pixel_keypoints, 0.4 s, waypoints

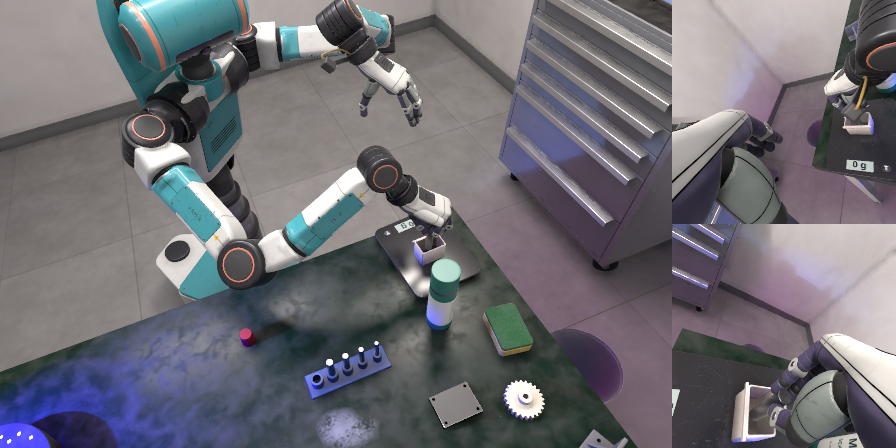R 204 12 1017, 9 64 76, 99 2 -14, 7, tips 15 37 121, 23 61 122, 6 58 122, -8 28 65, -17 31 57. L 114 -233 1013, 9 64 76, -91 -26 33, 93, tips 15 10 122, 21 -103 119, 4 -105 123, -13 -106 119, -28 -102 98. Camera 1660, -9 -64 -76

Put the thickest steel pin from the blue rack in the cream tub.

R595460519587515517597516518t500513495i499494498m500492496r500500499l500500501 L551264500527331500577345500
